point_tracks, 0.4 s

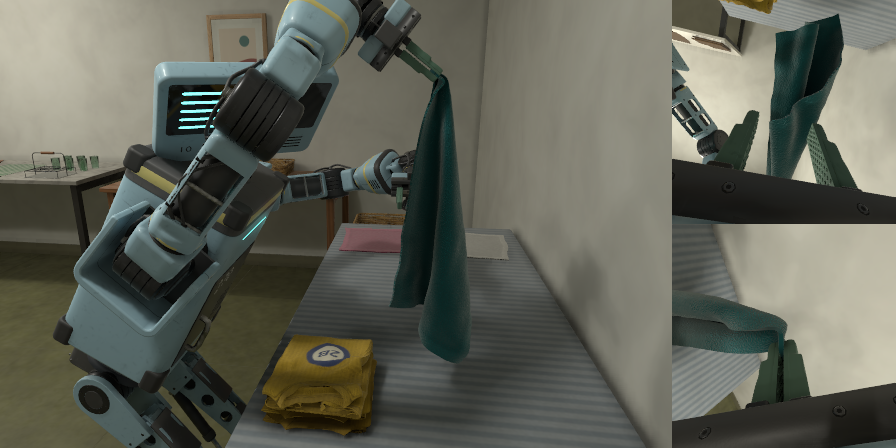R 166 -259 818, 78 62 4, 60 -73 -33, 3. L 183 -48 1139, -16 53 -84, 99 3 -16, 50. Base. Camera 1388, -1 -96 -29
0: (377.7, 26.3, 0.812)
1: (427.8, 76.9, 0.821)
2: (436.7, 65.7, 0.814)
10: (412.7, 180.0, 1.240)
11: (426.6, 203.0, 1.134)
12: (396.9, 202.3, 1.145)
base: (0.000, 0.000, 0.000)

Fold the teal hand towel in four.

0: (377.8, 26.3, 0.812)
1: (428.6, 76.2, 0.820)
2: (436.4, 66.4, 0.814)
10: (412.8, 179.9, 1.239)
11: (426.8, 203.0, 1.133)
12: (397.1, 202.3, 1.144)
base: (-0.017, 0.070, -0.007)
